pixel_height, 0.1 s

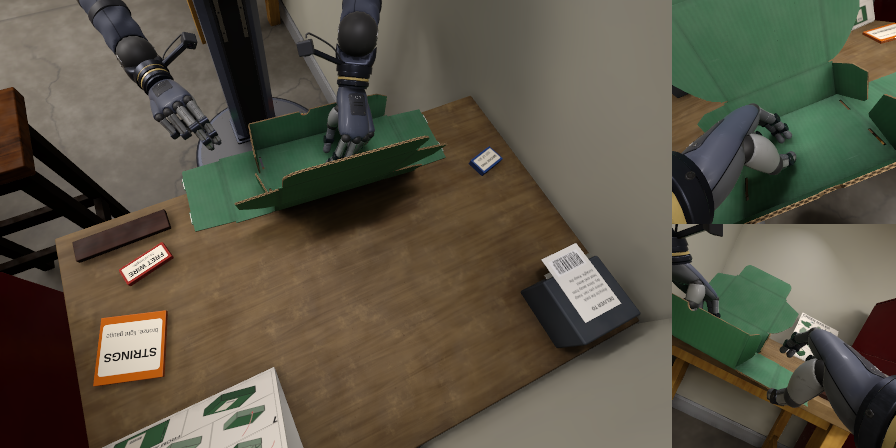R -217 581 424, 54 66 -52, 32 -73 -60, 62, tips 15 8 125, 23 85 125, 7 85 126, -10 40 66, -22 39 60. L 19 610 417, -33 93 -18, -35 6 94, 20, tips 15 -29 125, 23 -64 126, 7 -65 126, -10 -40 66, -21 -39 60. Base. Camera 631, 4 92 39, 100 -5 0

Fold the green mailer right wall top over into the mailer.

R210141044487501499501t500499500i500500500m500500500r500500500l500500500 L329156009503500501506t500500500i500499500m500488505r500500500l500500500 B500500500
